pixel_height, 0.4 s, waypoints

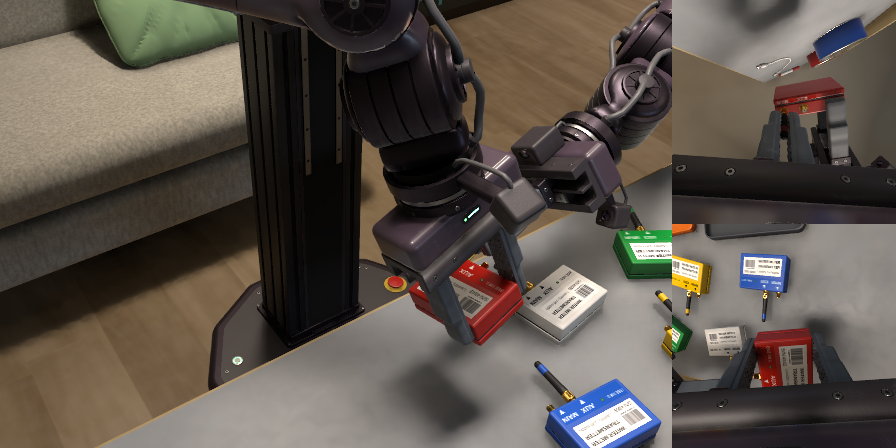R 120 439 430, 37 93 -2, -73 27 -62, 54. L 132 442 513, -73 27 -63, 45 -49 -74, 7. Camera 570, 0 64 77, 100 0 0

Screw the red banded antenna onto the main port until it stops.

R484301131500500500490 L485238128468512472510
